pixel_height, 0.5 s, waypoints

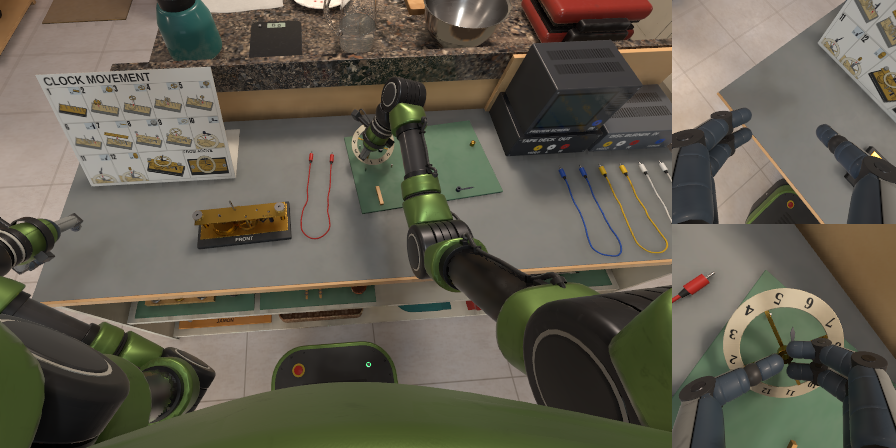R 108 727 620, 1 87 49, 60 -40 69, 2, tips 0 -9 128, 12 11 131, -12 9 131. L -558 588 252, -41 84 36, 66 0 75, 67, tips 0 43 145, 12 -41 147, -12 -41 147. Base. Camera 802, 0 90 44, 100 0 0

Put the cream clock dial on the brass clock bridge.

R339147071508431481499t500505496i500496498m500497499 L053241215500500500499t500500500i500500500m500500500 B500500500
